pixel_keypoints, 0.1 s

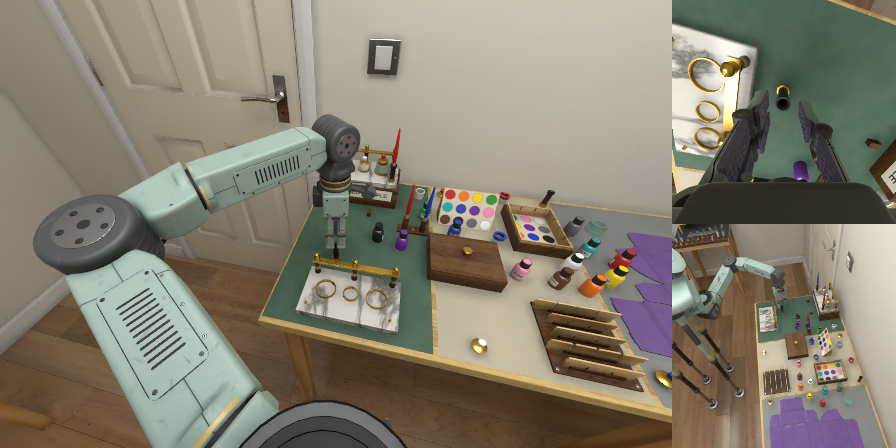R -1 27 645, 0 74 68, -3 -68 74, 33. Base. Camera 547, 0 -73 -68

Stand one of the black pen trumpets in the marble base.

R498460508 B500500500
